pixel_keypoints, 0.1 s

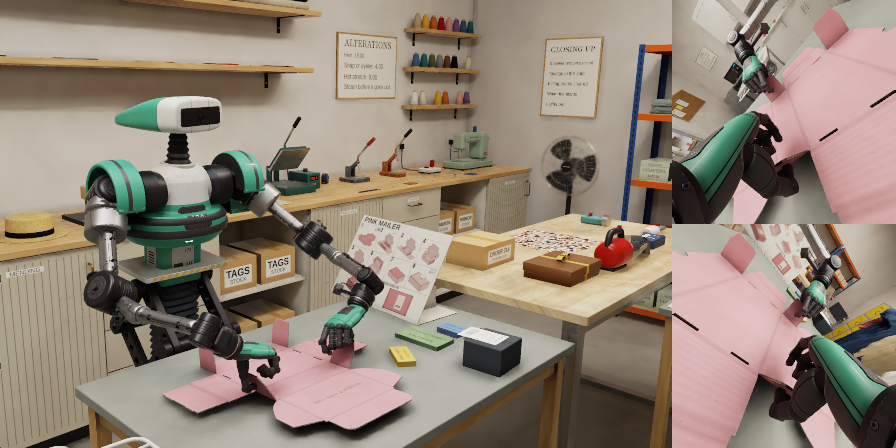R -166 374 1518, 26 94 23, 69 -35 64, 22, tips 17 21 107, 17 72 107, 7 43 74, -10 40 66, -21 40 59. L 2 341 1684, -4 100 -7, 68 8 73, 22, tips 17 -21 107, 17 -72 108, 7 -44 74, -10 -40 66, -21 -39 60. Base. Camera 726, 1 -98 -21

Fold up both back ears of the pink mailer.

R420662508431734512442723509t500501500i500500500m500500499r500499499l500500500 L497625490497696486488696489t500499499i500500500m500500500r500500500l500500500 B500500500
